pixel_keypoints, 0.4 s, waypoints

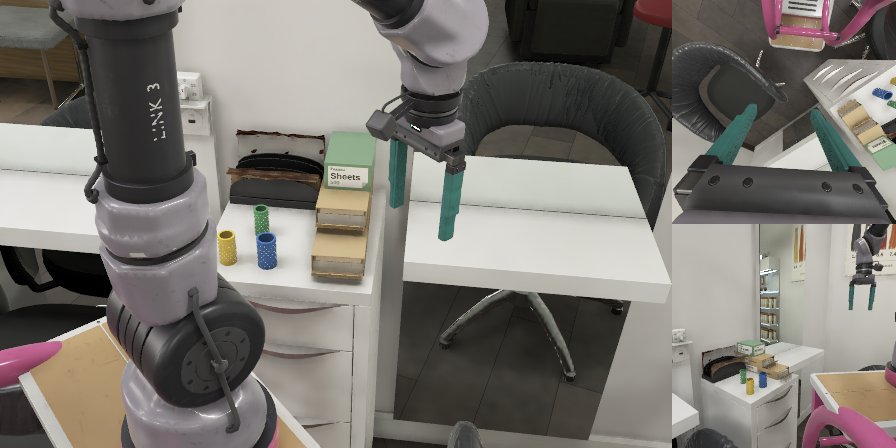R 107 -13 926, -1 82 57, -61 -46 65, 80. Camera 875, 1 -82 -57

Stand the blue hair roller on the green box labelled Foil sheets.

R583356512601505516553458508
